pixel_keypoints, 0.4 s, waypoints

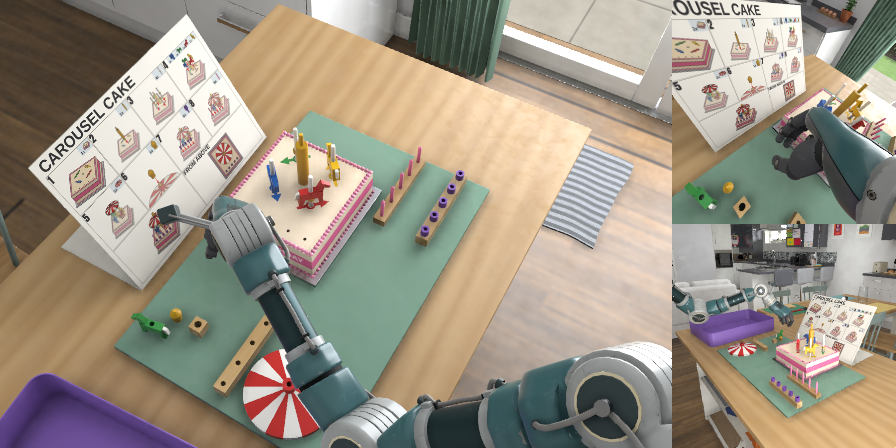R -203 32 1180, -36 53 76, 8 -80 59, 19, tips 15 30 125, 24 64 126, 6 64 126, -10 40 66, -22 39 60. Base. Camera 1143, 0 -57 -82

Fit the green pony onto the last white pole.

R322574491302637493315605495t500500500i500499500m500500500r500500500l500500500 B500500500
